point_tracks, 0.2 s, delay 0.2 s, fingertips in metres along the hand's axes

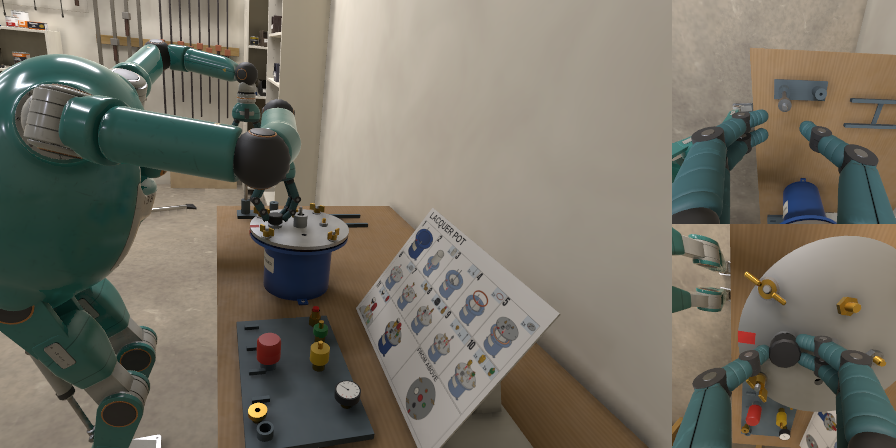R -147 -23 1024, -8 92 37, 89 -10 45, 28, tips 0 -23 145, 12 21 146, -12 22 146. L -304 -259 1429, -9 93 37, 97 -1 26, 34, tips 0 26 145, 12 -25 147, -12 -25 146. Base. Camera 561, 9 -93 -37
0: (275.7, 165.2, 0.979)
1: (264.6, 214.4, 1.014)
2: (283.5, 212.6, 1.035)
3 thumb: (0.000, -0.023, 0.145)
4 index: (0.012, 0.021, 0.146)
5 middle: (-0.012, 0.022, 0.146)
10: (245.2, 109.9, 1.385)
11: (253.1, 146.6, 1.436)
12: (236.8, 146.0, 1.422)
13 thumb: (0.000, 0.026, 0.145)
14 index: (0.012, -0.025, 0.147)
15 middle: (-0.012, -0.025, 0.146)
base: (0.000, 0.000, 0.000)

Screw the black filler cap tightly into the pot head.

0: (275.6, 165.1, 0.980)
1: (267.4, 213.7, 1.019)
2: (280.9, 213.3, 1.029)
3 thumb: (0.000, -0.010, 0.141)
4 index: (0.012, 0.012, 0.143)
5 middle: (-0.012, 0.013, 0.144)
10: (245.2, 110.0, 1.385)
11: (253.1, 146.6, 1.436)
12: (236.8, 146.1, 1.422)
13 thumb: (0.000, 0.026, 0.146)
14 index: (0.012, -0.025, 0.146)
